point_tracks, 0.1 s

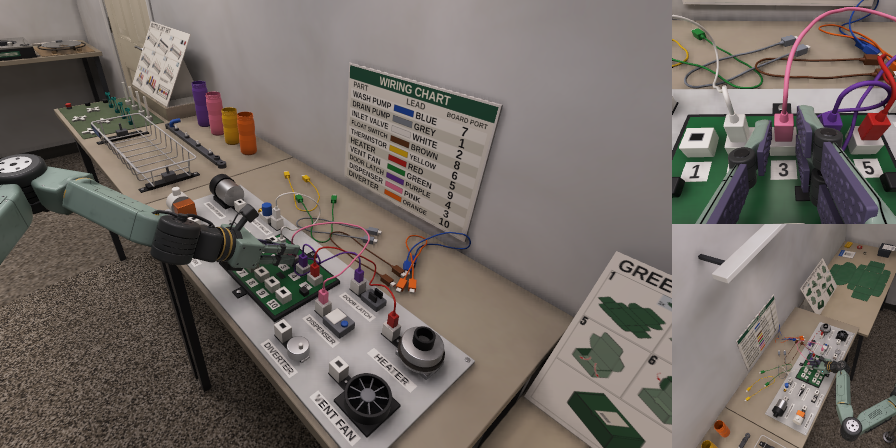R -110 58 841, 66 13 74, 63 44 -63, 21. Base. Camera 1450, 3 -82 -57
0: (237.4, 245.1, 0.752)
1: (279.1, 245.2, 0.854)
2: (289.4, 254.3, 0.828)
base: (0.000, 0.000, 0.000)

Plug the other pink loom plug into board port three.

0: (237.7, 243.4, 0.751)
1: (278.6, 243.5, 0.855)
2: (290.4, 253.8, 0.825)
